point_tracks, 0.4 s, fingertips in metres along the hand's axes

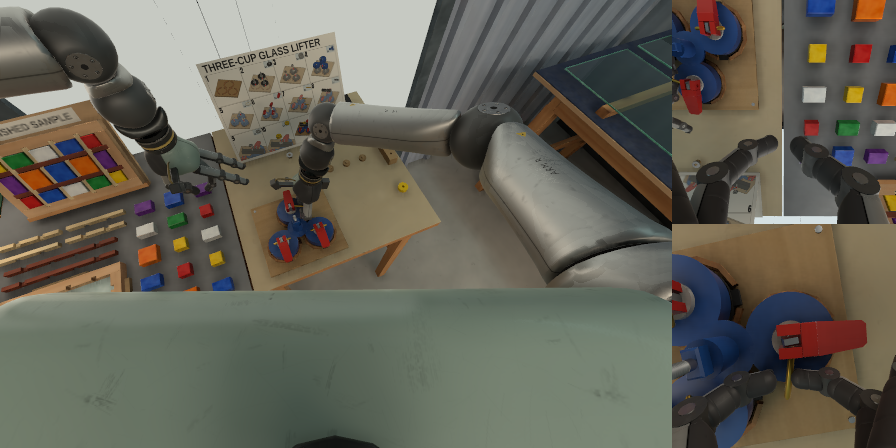R -106 -48 763, -27 48 83, -27 -87 41, 11, tips 0 -15 129, 23 101 131, 0 14 130, -23 102 129. L -314 -84 588, 0 43 90, -95 28 -13, 10, tips 0 15 145, 23 -102 129, 0 -13 146, -23 -102 129. Base. Camera 720, 0 -42 -91
0: (307.0, 182.6, 0.663)
1: (300.8, 211.4, 0.756)
2: (298.7, 202.6, 0.769)
3 thumb: (0.000, -0.015, 0.129)
4 index: (0.023, 0.101, 0.131)
5 middle: (0.000, 0.014, 0.130)
6 ring: (-0.023, 0.102, 0.129)
10: (169.0, 151.5, 0.480)
11: (192.9, 188.4, 0.586)
12: (206.3, 185.0, 0.590)
13 thumb: (0.000, 0.015, 0.145)
14 index: (0.023, -0.102, 0.129)
15 middle: (0.000, -0.013, 0.146)
16 ring: (-0.023, -0.102, 0.129)
base: (0.000, 0.000, 0.000)

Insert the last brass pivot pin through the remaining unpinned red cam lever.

0: (306.5, 181.6, 0.664)
1: (300.0, 209.0, 0.760)
2: (298.5, 203.0, 0.769)
3 thumb: (0.000, -0.011, 0.127)
4 index: (0.023, 0.098, 0.134)
5 middle: (0.000, 0.008, 0.128)
6 ring: (-0.023, 0.097, 0.134)
10: (169.1, 151.5, 0.480)
11: (193.0, 188.4, 0.586)
12: (206.4, 185.0, 0.590)
13 thumb: (0.000, 0.015, 0.144)
14 index: (0.023, -0.103, 0.129)
